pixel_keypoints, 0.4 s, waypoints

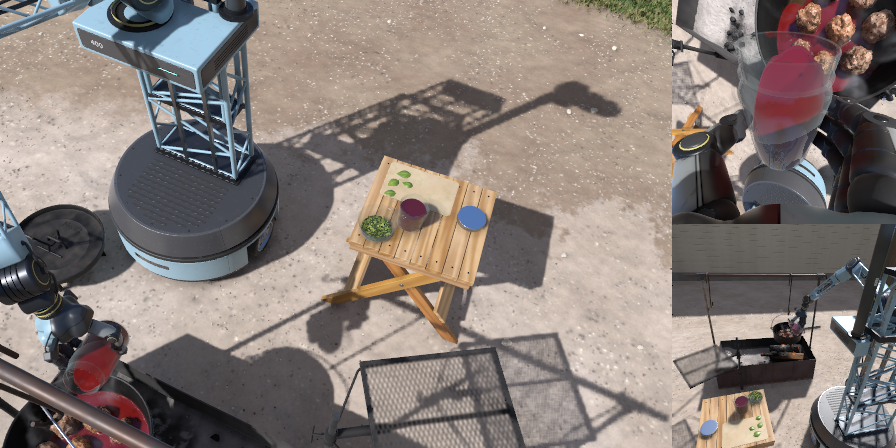R -548 291 1309, 24 66 71, -97 18 15, 85, tips 0 -56 176, 30 52 178, 0 53 178, -30 51 178. Camera 1937, 7 -55 -83

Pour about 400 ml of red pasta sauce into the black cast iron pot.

R236627511279681495241693487t500530495i500482498m500481498r500482498
